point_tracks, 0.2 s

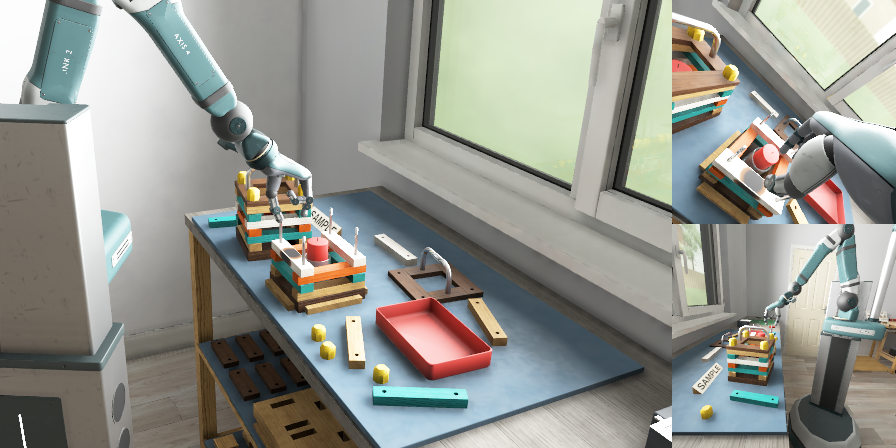R -88 -22 1408, 2 92 39, 89 -19 41, 23, tips 15 20 124, 15 73 125, 7 43 74. Base. Camera 714, 3 -92 -38
0: (287.8, 154.4, 1.362)
1: (280.9, 214.1, 1.399)
2: (300.5, 210.1, 1.417)
3: (0.015, 0.020, 0.124)
4: (0.015, 0.073, 0.125)
5: (0.007, 0.043, 0.074)
base: (0.000, 0.000, 0.000)

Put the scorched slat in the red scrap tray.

0: (287.1, 162.4, 1.367)
1: (281.2, 221.5, 1.406)
2: (298.8, 217.8, 1.422)
3: (0.016, 0.022, 0.124)
4: (0.015, 0.071, 0.125)
5: (0.006, 0.043, 0.074)
